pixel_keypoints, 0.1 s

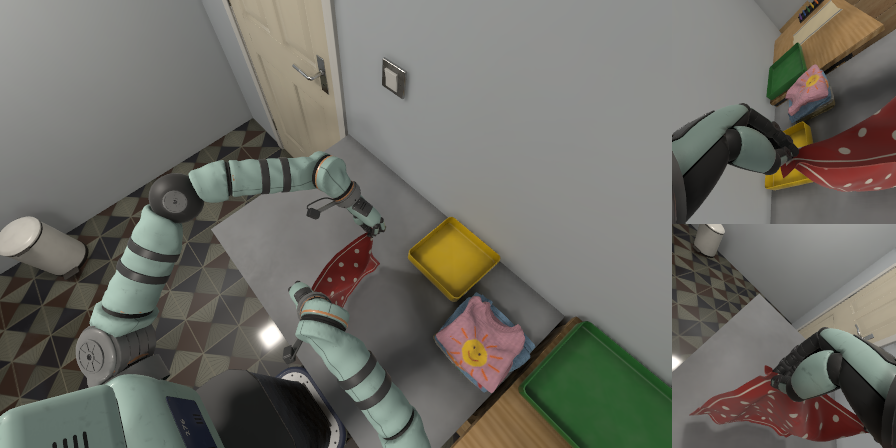R -66 179 710, 10 46 88, -53 -73 43, 0, tips 12 37 103, 15 48 105, 4 46 104. L 83 21 783, 16 49 86, -87 -34 35, 0, tips 12 -43 101, 18 -40 103, 3 -44 104. Base. Camera 983, -11 -47 -88

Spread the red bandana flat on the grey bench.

R453589490468618492463607492t504521489i501484493m500493497 L525462490525501492532505491t504484491i498512493m501508496
